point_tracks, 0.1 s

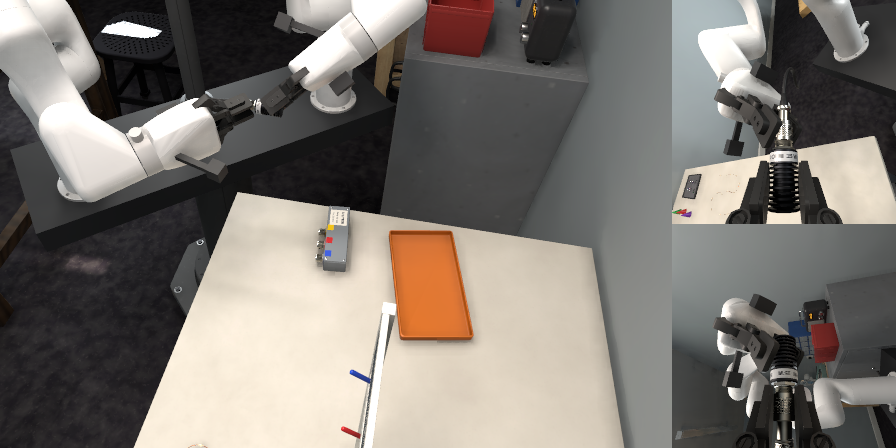R -168 -191 904, 85 -46 26, -2 47 88, 17. L -96 -210 903, -80 57 19, 11 -17 98, 24. Camera 856, 4 -64 -77
0: (169.3, 139.6, 0.872)
1: (233.8, 102.3, 0.887)
2: (237.0, 116.7, 0.920)
10: (335.0, 53.1, 0.881)
11: (280.9, 98.9, 0.925)
12: (275.4, 97.4, 0.882)

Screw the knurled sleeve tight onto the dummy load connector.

0: (177.2, 150.6, 0.913)
1: (234.6, 110.5, 0.901)
2: (237.4, 113.5, 0.921)
10: (335.7, 53.3, 0.882)
11: (279.6, 97.9, 0.913)
12: (277.1, 97.2, 0.893)
